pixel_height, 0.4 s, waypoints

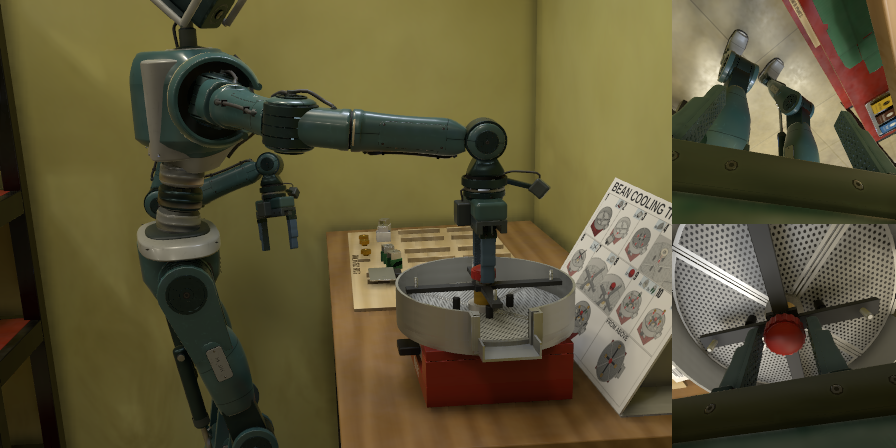R 216 370 1149, -1 100 0, 2 0 -100, 45. L -171 512 1877, 7 97 -23, 66 -22 -72, 110. Base. Camera 549, -1 24 97, 100 5 0

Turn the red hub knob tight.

R483269178501393500500 L279244037
